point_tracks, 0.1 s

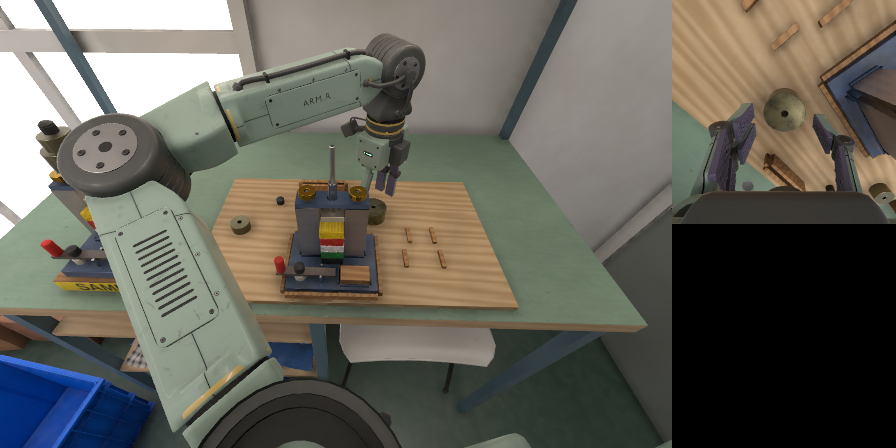R 81 -58 579, 0 68 73, -64 56 -53, 70. Base. Head -17 47. Camera 454, 0 -68 -73
0: (381.0, 143.7, 0.492)
1: (385.6, 184.7, 0.603)
2: (361.1, 206.7, 0.556)
base: (0.000, 0.000, 0.000)
head: (-0.303, 0.816)

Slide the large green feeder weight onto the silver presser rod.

0: (380.7, 145.6, 0.495)
1: (385.3, 186.0, 0.606)
2: (361.0, 208.0, 0.559)
